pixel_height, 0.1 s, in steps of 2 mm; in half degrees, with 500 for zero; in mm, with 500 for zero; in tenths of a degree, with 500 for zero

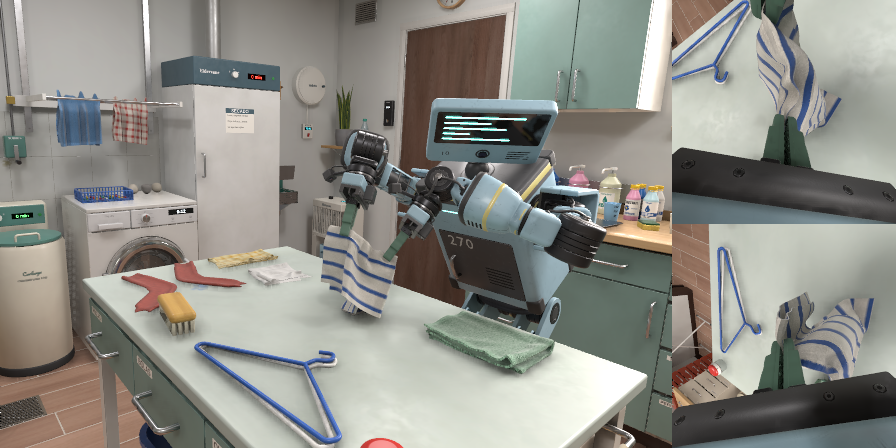R 29 231 1070, -23 89 -40, 25 45 85, 2. L 132 287 1083, -58 78 -25, 8 35 93, 3. Base. Camera 1300, 1 20 98, 100 -3 0

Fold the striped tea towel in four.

R345230535500500500501 L388254506500500500497
